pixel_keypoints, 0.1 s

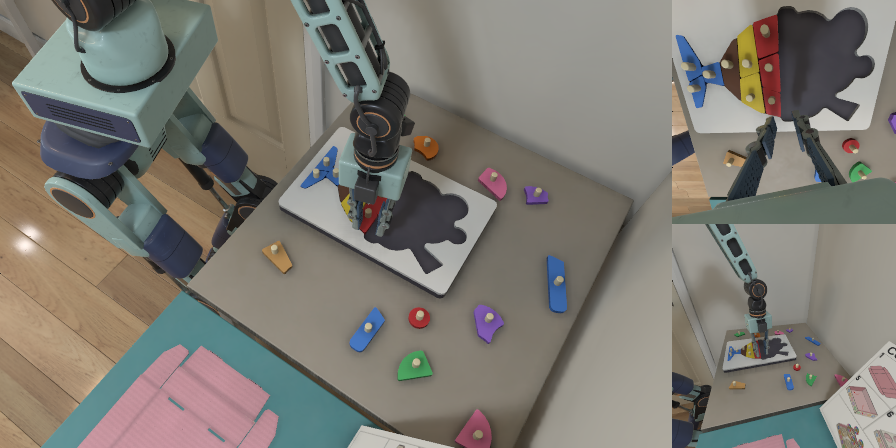R 58 -6 959, 0 52 85, 95 28 -17, 30. Base. Camera 1634, 0 -52 -86

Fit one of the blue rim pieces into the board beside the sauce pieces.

R536466474521514481544538473 B500500500
